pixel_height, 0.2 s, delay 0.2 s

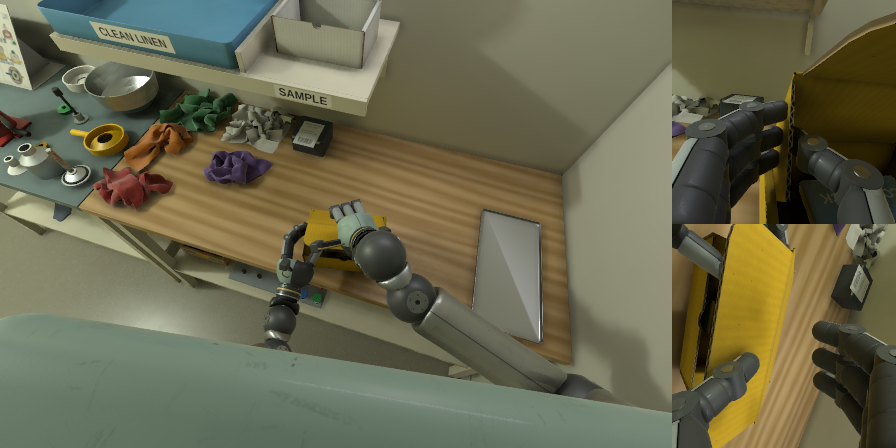R 24 601 354, -19 73 65, -21 -68 70, 41, tips 0 -29 144, 23 30 146, 0 30 147, -23 31 146. L -75 700 399, 24 -16 96, 97 -2 -25, 0, tips 0 8 144, 23 -5 144, 0 -7 146, -23 -9 146. Base. Head 8 59. Camera 839, 0 86 52, 100 0 0

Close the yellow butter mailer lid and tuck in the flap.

R345231203489500496506t500493501i500500500m500500500r500501501 L306230140501500500501t500478488i500521487m500510496r500508497 B500500500
